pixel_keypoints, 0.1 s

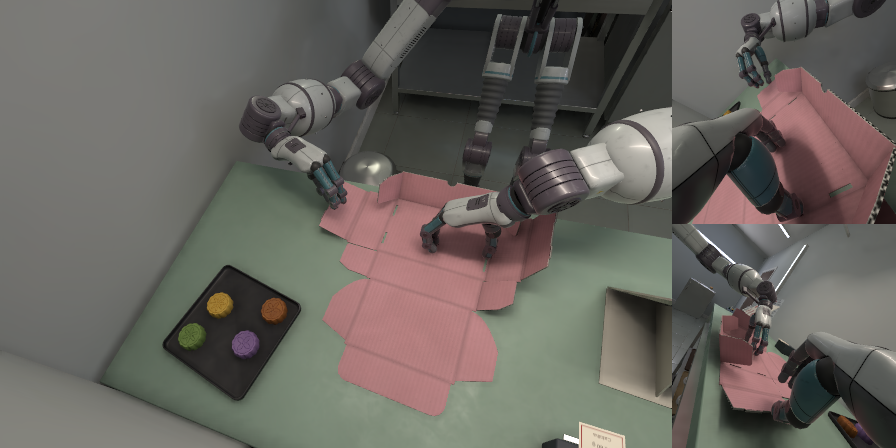R -7 -63 912, 47 79 39, 45 17 -88, 33, tips 22 30 154, 30 83 155, 6 83 154. L 265 47 837, 9 68 73, 94 19 -29, 89, tips 22 -3 153, 30 -112 155, 6 -113 155. Base. Camera 1654, -14 -55 -82

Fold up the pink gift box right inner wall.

R474388481496454474503457490t505511498i500501500 L629476511650544506595528512t500500500i501497500m500500500 B500500500
